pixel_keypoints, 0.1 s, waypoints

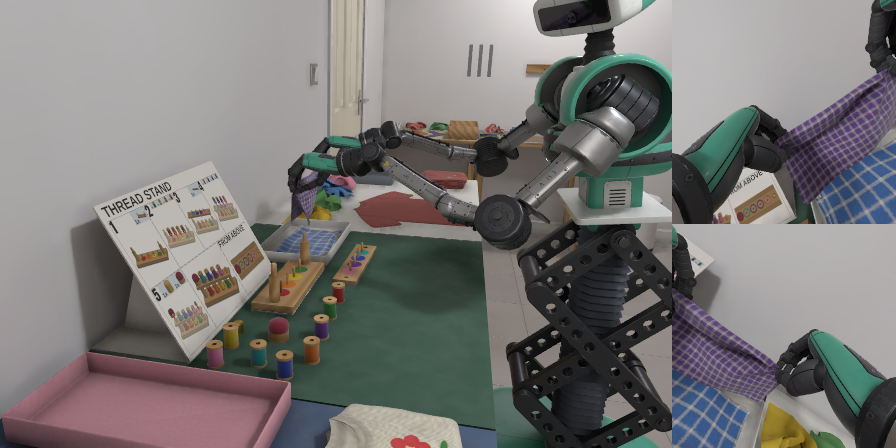R -46 -155 1501, -59 77 25, -81 -58 -10, 0, tips 16 42 123, 21 56 125, 4 56 125, -12 52 122, -28 54 109. L -90 -90 1318, -55 69 47, 75 65 -8, 0, tips 16 -43 122, 21 -56 125, 4 -56 124, -12 -52 122, -28 -55 109. Base. Camera 496, 1 -95 -30

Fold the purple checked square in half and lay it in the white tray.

R502370505477420504471413504t501512495i500492497m501498498l500500500 L482394505457450505449438504t501491497i500507497m500501499r500498500l500500500 B500499500
